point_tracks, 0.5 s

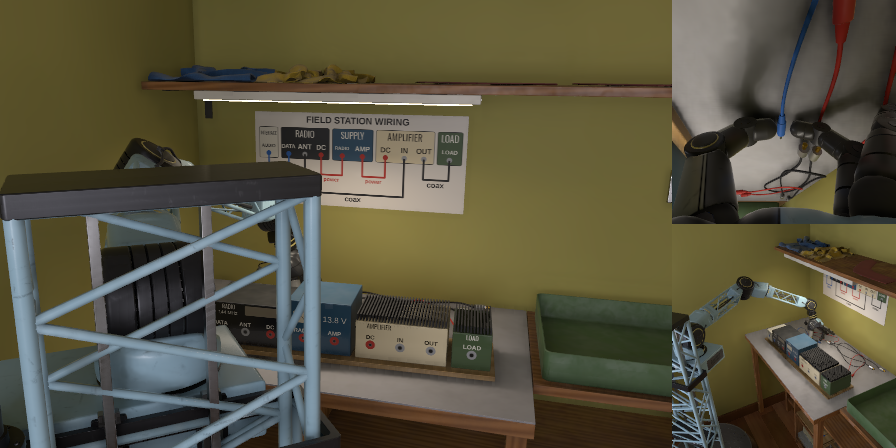R -82 233 1696, 29 92 25, 7 -28 96, 15, tips 0 -21 158, 30 123 159, 0 18 160, -30 125 156. Base. Camera 636, 1 -97 -24
0: (292.6, 267.4, 1.666)
1: (305.1, 308.9, 1.679)
2: (306.6, 303.7, 1.713)
3: (0.000, -0.021, 0.158)
4: (0.030, 0.123, 0.159)
5: (0.000, 0.018, 0.160)
6: (-0.030, 0.125, 0.156)
base: (0.000, 0.000, 0.000)

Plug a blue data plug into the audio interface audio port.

0: (291.7, 267.4, 1.667)
1: (304.5, 307.9, 1.686)
2: (305.4, 304.9, 1.706)
3: (0.000, -0.014, 0.158)
4: (0.030, 0.125, 0.156)
5: (0.000, 0.009, 0.160)
6: (-0.030, 0.126, 0.156)
